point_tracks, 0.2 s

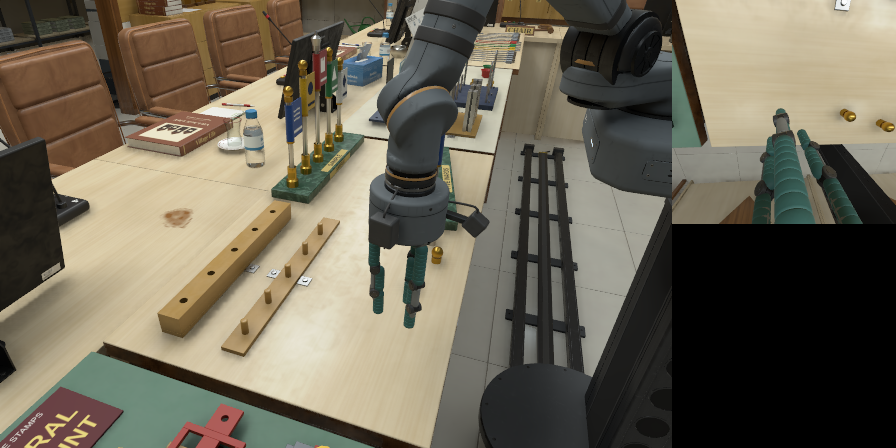R 93 121 692, 0 85 52, -41 -47 78, 44. Base. Camera 535, 0 -86 -52
0: (403.9, 236.6, 0.629)
1: (409.3, 318.2, 0.667)
2: (386.9, 291.9, 0.717)
base: (0.000, 0.000, 0.000)

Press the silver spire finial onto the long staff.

0: (403.9, 235.9, 0.630)
1: (409.3, 317.5, 0.668)
2: (387.0, 291.4, 0.717)
base: (0.000, -0.052, 0.000)
